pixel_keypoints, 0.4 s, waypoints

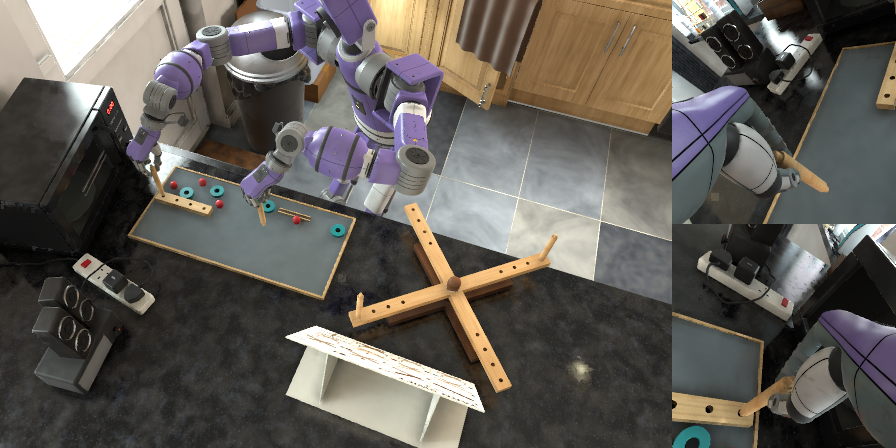R -517 -150 1557, -1 57 82, -63 63 -44, 3, tips 15 33 124, 16 58 126, 7 44 66, -10 41 58. L -200 -58 1435, 0 57 82, 87 -41 29, 3, tips 16 -34 124, 16 -59 125, 6 -45 63, -10 -43 56. Base. Camera 1345, 1 -57 -82

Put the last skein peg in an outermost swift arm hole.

R300357471315400472311405474t501510497i502490496m500501497r500501498 L429439484437482485432485486t501490497i502509497m500500500r500500500 B500500500
